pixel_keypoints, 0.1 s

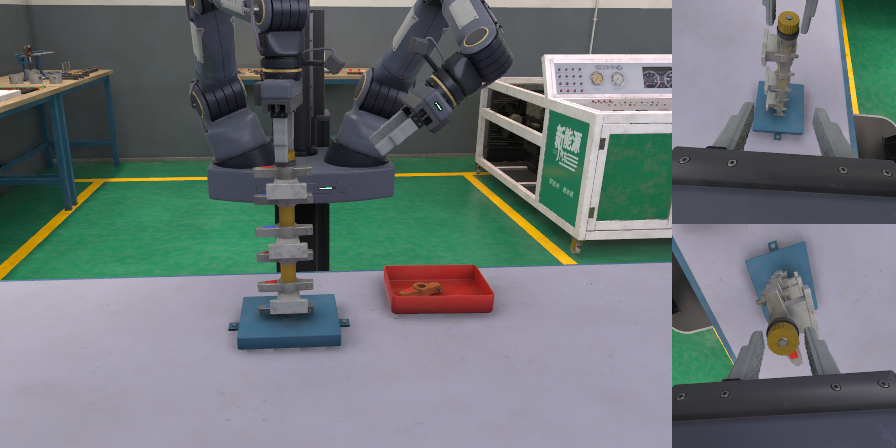R -86 -122 999, 0 94 33, -11 33 -94, 42. L 75 -138 1009, -77 62 16, -8 -33 94, 62. Base. Camera 548, 0 -94 -33

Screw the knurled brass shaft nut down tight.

R446283500442386498453397502 L599308500 B500500500
